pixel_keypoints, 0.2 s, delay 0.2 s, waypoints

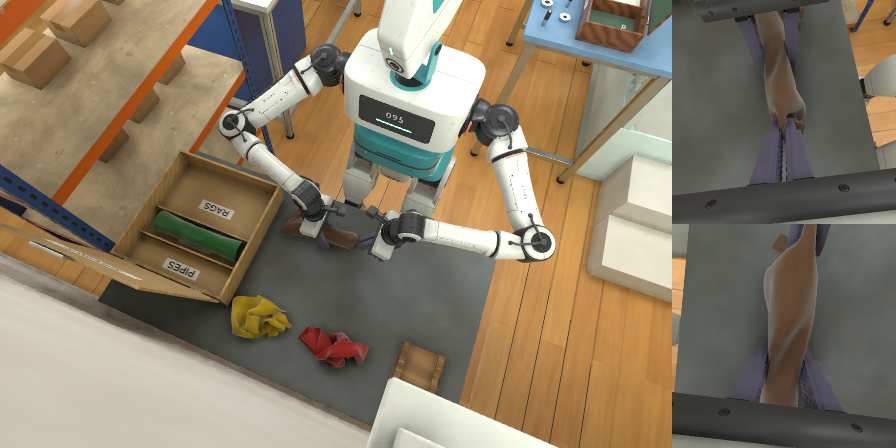R -26 45 1258, 20 47 86, -38 85 -37, 36. L 79 61 1184, -39 21 90, 38 -85 37, 6. Base. Camera 1983, -2 -41 -91

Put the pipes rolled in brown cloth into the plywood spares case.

R484493492493509493487528496 L545518500526526498525533501 B500500500
